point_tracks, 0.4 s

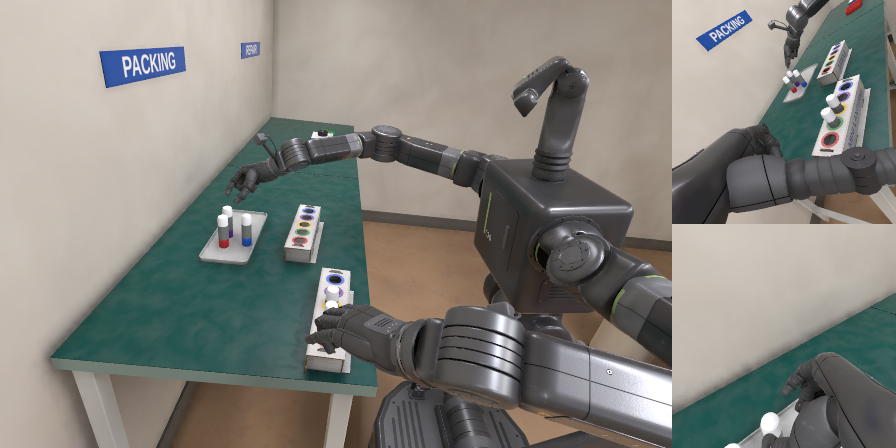R -295 -81 1023, -60 80 0, -58 -43 69, 30, tips 15 16 124, 15 78 125, 6 43 74, -10 40 66, -21 39 60. L 29 194 498, -25 75 61, 58 62 -53, 76, tips 116 9 52, 23 -81 105, 4 -84 112, -13 -79 106, -32 -103 103. Base. Camera 1366, 10 -88 -46
0: (257.2, 161.3, 1.024)
1: (235.5, 198.1, 1.006)
2: (228.9, 191.6, 1.041)
3: (0.015, 0.016, 0.124)
4: (0.015, 0.078, 0.125)
5: (0.006, 0.043, 0.074)
6: (-0.010, 0.040, 0.066)
7: (-0.021, 0.039, 0.060)
10: (384.3, 310.8, 0.424)
11: (378.2, 392.7, 0.472)
12: (335.7, 335.3, 0.523)
13: (0.116, 0.009, 0.052)
14: (0.023, -0.081, 0.105)
15: (0.004, -0.084, 0.112)
16: (-0.013, -0.079, 0.106)
17: (-0.032, -0.103, 0.103)
base: (0.000, 0.000, 0.000)

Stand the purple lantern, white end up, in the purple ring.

0: (253.3, 169.5, 1.026)
1: (231.0, 205.8, 1.011)
2: (225.6, 200.2, 1.039)
3: (0.015, 0.022, 0.124)
4: (0.015, 0.070, 0.126)
10: (384.0, 311.0, 0.424)
11: (378.1, 392.9, 0.472)
12: (335.4, 335.4, 0.523)
15: (0.004, -0.083, 0.112)
16: (-0.013, -0.079, 0.105)
17: (-0.033, -0.104, 0.103)
